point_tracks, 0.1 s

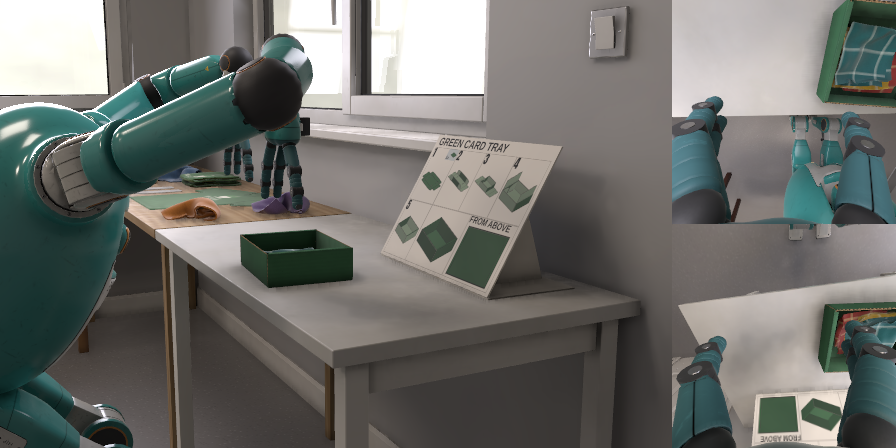R -90 -49 1336, 0 99 17, -36 -16 92, 126, tips 0 -75 145, 12 74 146, -12 74 146. L -211 -116 1723, 1 98 18, 37 16 -92, 126, tips 0 75 146, 12 -74 146, -12 -74 147. Base. Camera 365, -1 -99 -17
0: (282.2, 123.8, 1.316)
1: (296.2, 199.8, 1.269)
2: (270.3, 189.4, 1.403)
3: (0.000, -0.075, 0.145)
4: (0.012, 0.074, 0.146)
5: (-0.012, 0.074, 0.146)
10: (237.4, 115.7, 1.702)
11: (248.1, 173.8, 1.656)
12: (231.2, 167.4, 1.790)
13: (0.000, 0.075, 0.146)
14: (0.012, -0.074, 0.146)
15: (-0.012, -0.074, 0.147)
base: (0.000, 0.000, 0.000)

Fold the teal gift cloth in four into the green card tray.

done
